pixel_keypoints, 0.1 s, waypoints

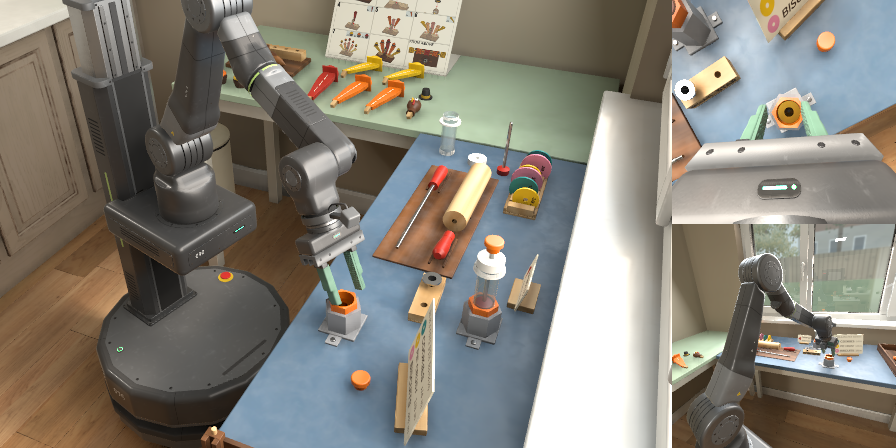R 19 116 1159, 30 92 26, -73 40 -56, 48. Camera 852, 0 -81 -58

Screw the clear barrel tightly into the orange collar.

R520482515550556527528588514
